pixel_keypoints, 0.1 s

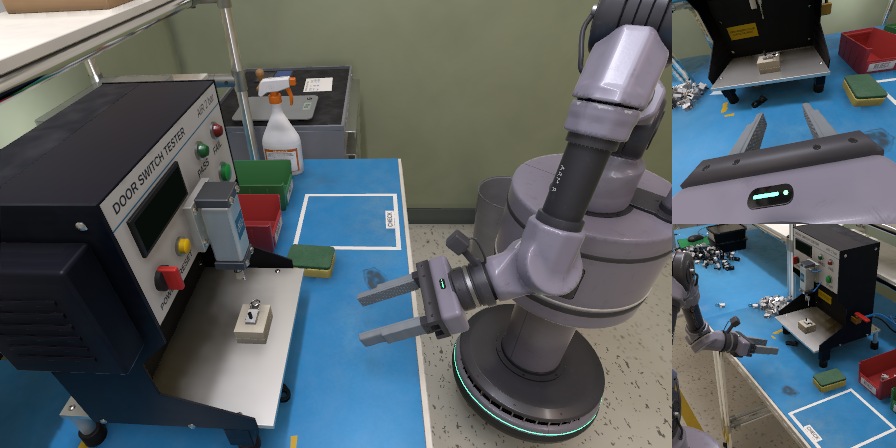R 50 147 631, -88 35 31, 0 -66 75, 64. Camera 584, -5 -79 -61

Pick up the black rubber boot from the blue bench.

R580612497515698478506630482
